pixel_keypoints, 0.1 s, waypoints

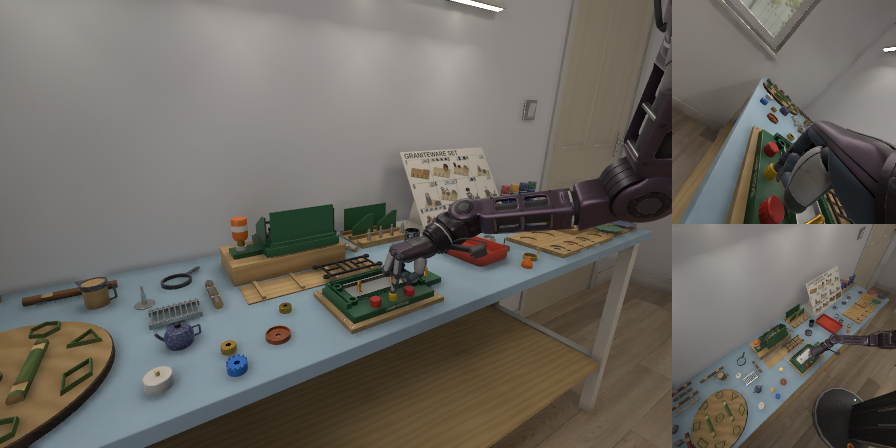R 118 127 644, -34 92 19, -91 -27 -32, 0, tips 18 37 68, 14 43 105, 5 36 62, -8 34 56, -19 33 50. Base. Camera 355, -1 -96 -29

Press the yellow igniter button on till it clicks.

R578511504561595506550592503t500500501i500495499m500500500r500500500l500500500 B500500500
